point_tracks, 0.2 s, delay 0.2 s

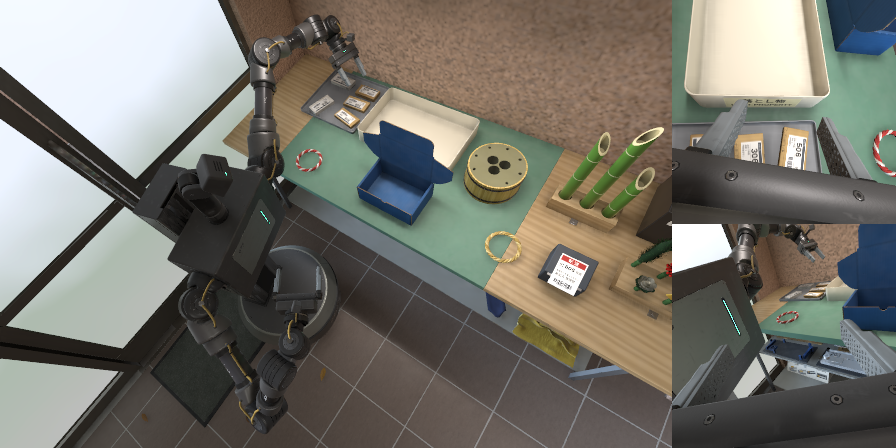R -111 145 1060, -1 -86 51, 99 -7 -10, 110. L 81 -594 1441, 52 79 31, -77 60 -23, 73. Base. Camera 1217, -17 -44 -88
0: (295.7, 311.1, 0.998)
1: (276.6, 272.7, 1.067)
2: (319.2, 270.4, 1.053)
10: (339.4, 49.1, 1.404)
11: (346.1, 82.8, 1.430)
12: (363.3, 71.3, 1.452)
base: (0.000, 0.000, 0.000)

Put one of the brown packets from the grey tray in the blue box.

0: (295.7, 310.6, 0.999)
1: (276.6, 272.3, 1.067)
2: (319.2, 269.9, 1.054)
10: (343.7, 53.9, 1.512)
11: (354.0, 83.9, 1.540)
12: (367.4, 71.1, 1.564)
